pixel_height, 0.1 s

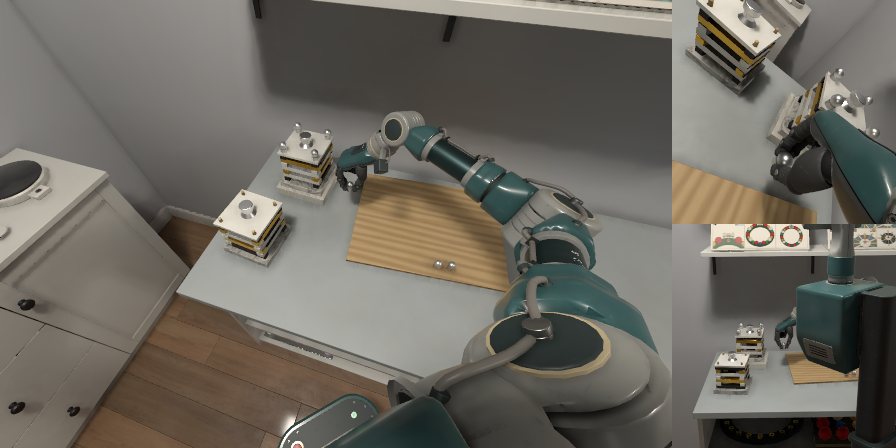R 40 553 531, 1 100 0, -94 1 34, 8, tips 16 37 124, 20 62 127, 4 59 127, -10 40 66, -21 39 60. Base. Head -26 54. Camera 672, 0 81 59, 100 0 0

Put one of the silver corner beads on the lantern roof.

R330185139500501501492t498519493i499489497m501487494r500500500l500500500 B500500500
